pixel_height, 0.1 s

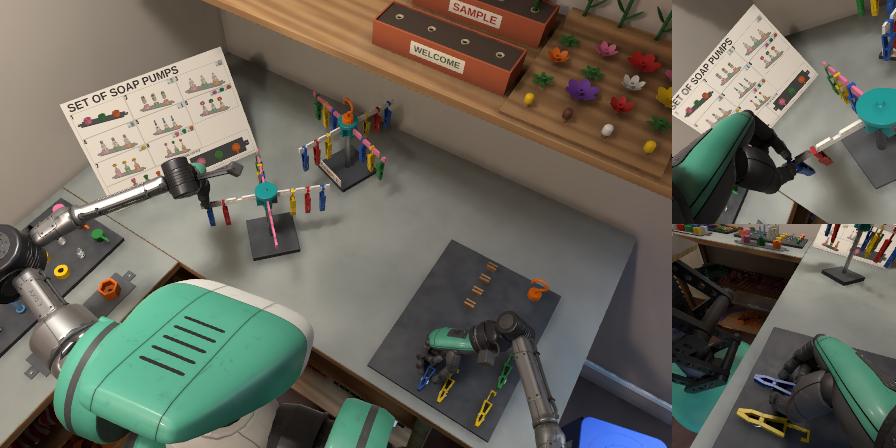R 194 1158 428, -29 87 -41, -81 0 58, 9, tips 16 29 124, 15 64 126, 7 44 74, -10 41 66, -21 39 59. L -296 984 764, 3 100 -2, 24 -3 -97, 0, tips 15 -36 124, 16 -57 126, 6 -45 62, -10 -42 56, -22 -42 51. Base. Camera 1181, 0 82 58, 100 0 0

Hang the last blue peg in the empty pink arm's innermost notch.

R428373023500500500499t500499500i500499500m500500500r500500499l500500500 L204198196500500500499t501488496i502513495m500500500r499501501l501501500 B500500500
